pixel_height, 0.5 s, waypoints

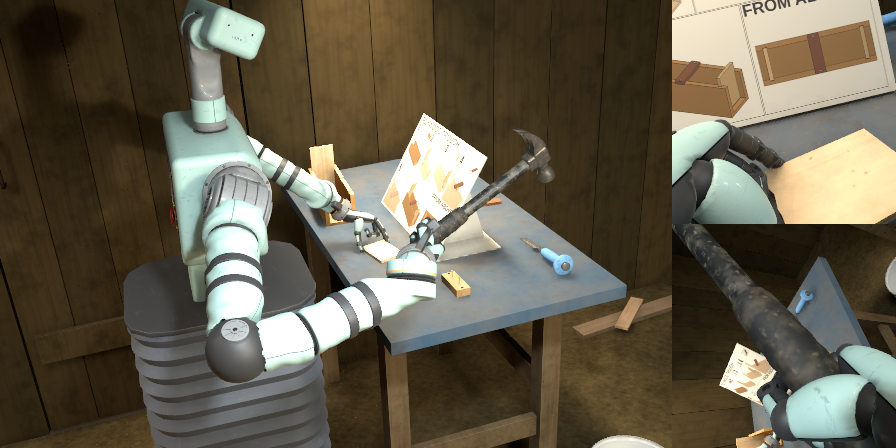R 92 594 1252, -27 -32 91, 64 65 41, 0, tips 33 56 80, 18 29 62, -2 29 60. L 26 962 1912, 26 84 -48, -88 0 -48, 46, tips 14 0 105, 13 -80 106, 5 -37 56. Base. Camera 973, -3 42 91, 100 8 0

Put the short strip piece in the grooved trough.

R414221382501500497500t497507496i500498491m499502491 L373238031524500514485t499479500i500520501m500499496 B500500500
